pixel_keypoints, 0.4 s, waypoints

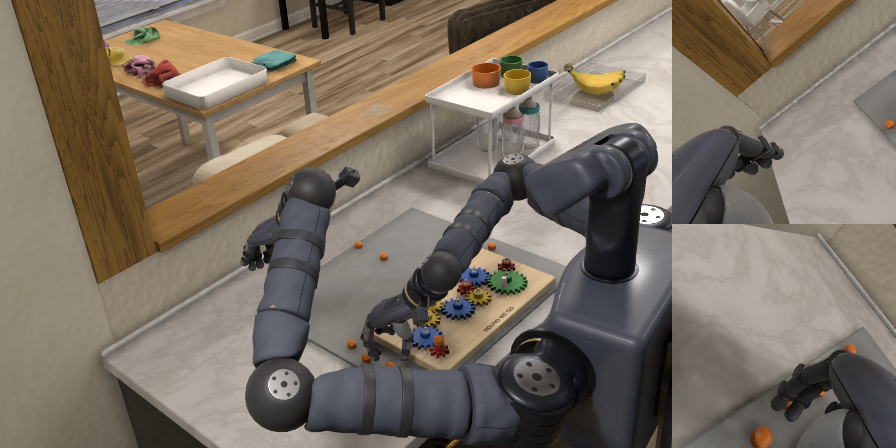R 104 251 1611, 9 85 52, -95 -7 29, 34, tips 15 22 124, 24 71 126, 6 71 126, -10 41 66, -21 39 59. L -83 79 1406, 9 85 52, 72 31 -63, 96, tips 15 12 123, 21 -106 124, 4 -106 125, -13 -107 122, -28 -104 102. Base. Camera 1109, -10 -85 -52

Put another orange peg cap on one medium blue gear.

R548625503563700504542696502t500505500i500494500m501494500r500500500l500500500 L442477501474586500428552500 B501500500
